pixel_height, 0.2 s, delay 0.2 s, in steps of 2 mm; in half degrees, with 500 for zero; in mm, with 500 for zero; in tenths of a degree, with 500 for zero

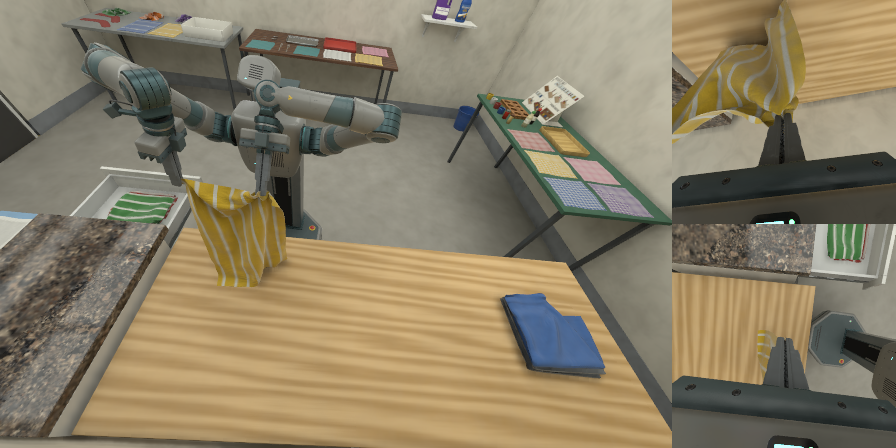R -402 518 543, -14 99 1, 10 0 100, 2. L -165 524 530, -7 77 -64, 99 0 -10, 3. Base. Camera 1752, 8 77 63, 99 -11 0

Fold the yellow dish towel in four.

R176180616500500500501 L260191614500500500497 B389532501
